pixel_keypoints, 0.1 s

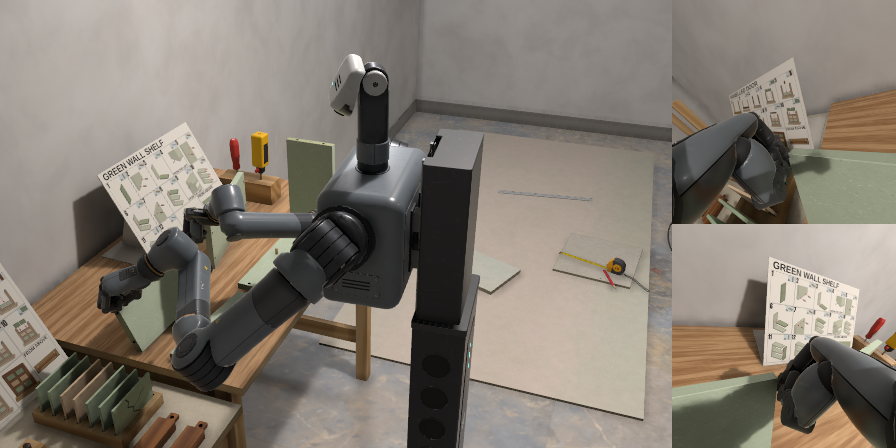R -385 59 1916, -32 87 38, -47 -50 73, 0, tips 24 43 81, 24 49 124, 6 44 75, -13 40 67. L -502 194 1671, -26 82 51, 92 5 39, 0, tips 23 -44 81, 24 -48 124, 6 -44 75, -13 -40 67. Base. Camera 1092, -1 -88 -48

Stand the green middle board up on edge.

R371475493357536494354531494t500500500i500497498m500500501r500500500 L293564497290624498281624498t500500500i499511495m500500500r500500499 B500500500
